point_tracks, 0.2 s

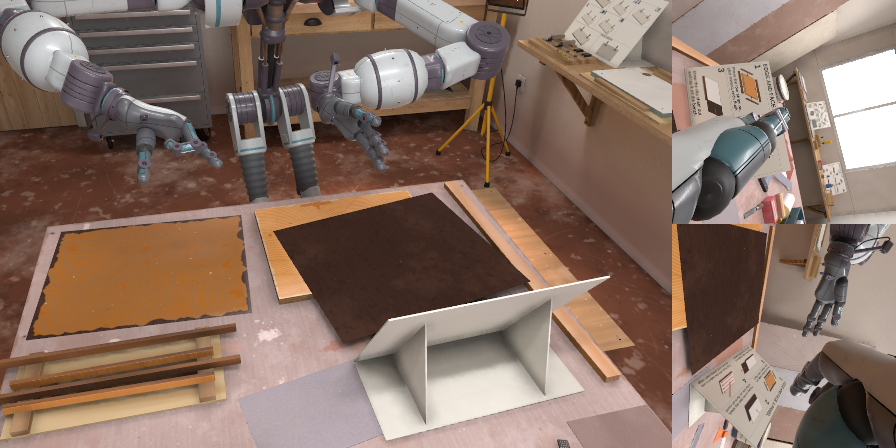R -297 -107 1098, 44 79 -42, 86 -23 45, 85, tips 21 -14 152, 22 129 153, 8 54 93. L -14 -196 1212, -42 38 -83, -82 -55 16, 35, tips 72 -128 92, 37 -177 119, 6 -189 126. Base. Camera 1678, 2 -82 -57
0: (160.3, 121.9, 1.149)
1: (152.2, 172.3, 1.074)
2: (206.3, 161.9, 1.122)
3: (0.021, -0.014, 0.152)
4: (0.022, 0.129, 0.153)
5: (0.008, 0.054, 0.093)
10: (350.7, 117.1, 1.312)
11: (317.7, 123.2, 1.217)
12: (339.0, 136.8, 1.208)
13: (0.072, -0.128, 0.092)
14: (0.037, -0.177, 0.119)
15: (0.006, -0.189, 0.126)
base: (0.000, 0.000, 0.000)

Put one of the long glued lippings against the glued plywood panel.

0: (150.5, 135.9, 1.113)
1: (132.7, 194.8, 1.056)
2: (187.3, 176.9, 1.060)
4: (0.023, 0.130, 0.153)
10: (350.7, 117.2, 1.311)
11: (317.7, 123.2, 1.217)
12: (339.0, 136.8, 1.208)
14: (0.038, -0.177, 0.120)
